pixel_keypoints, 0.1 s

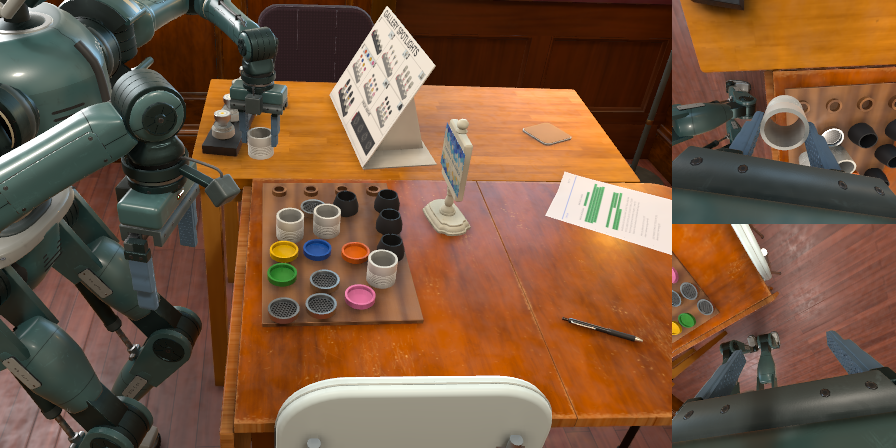R -198 50 807, -4 81 58, -20 56 -80, 110. L -163 -184 1456, -4 82 58, 98 15 -14, 54. Base. Camera 838, 5 -81 -58

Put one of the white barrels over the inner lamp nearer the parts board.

R323433500 L414275527431352529402350523 B500500500
